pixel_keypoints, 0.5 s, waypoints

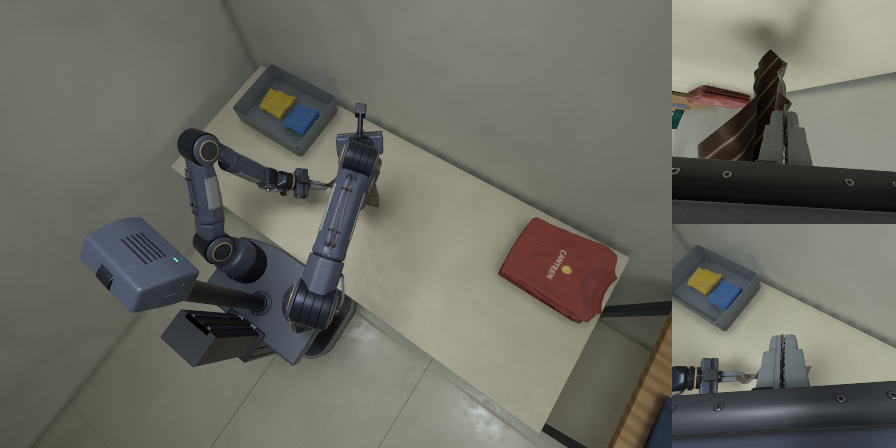R 66 -242 848, 9 -49 87, 99 -4 -12, 2. L -50 -152 1269, 91 8 41, -6 -95 31, 2. Base. Camera 1341, -13 -30 -94

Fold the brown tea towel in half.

R522383500520366499525365500 L458437500487441499487444501
